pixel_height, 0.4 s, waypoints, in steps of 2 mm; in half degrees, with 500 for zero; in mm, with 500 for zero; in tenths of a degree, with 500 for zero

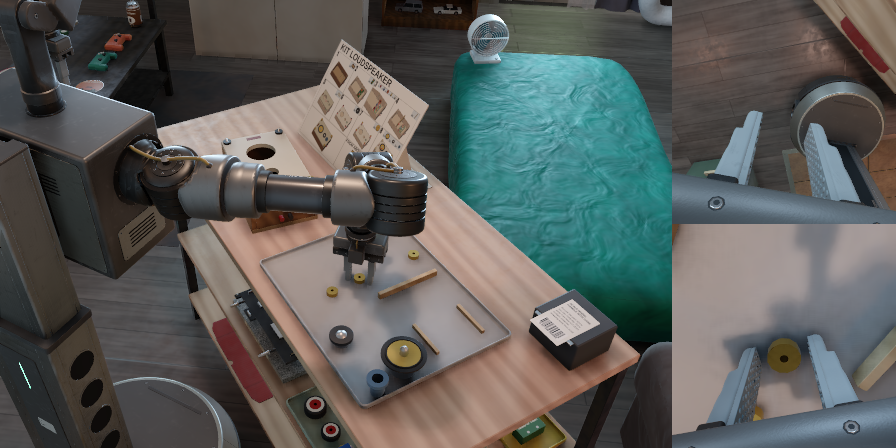R 59 1074 1110, 0 100 0, 96 0 -29, 39. L -693 840 1573, 0 100 0, 87 0 -50, 36. Base. Camera 1892, 0 64 77, 100 -1 0

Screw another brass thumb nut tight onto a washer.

R359275409500500500486 L058079526 B500500500
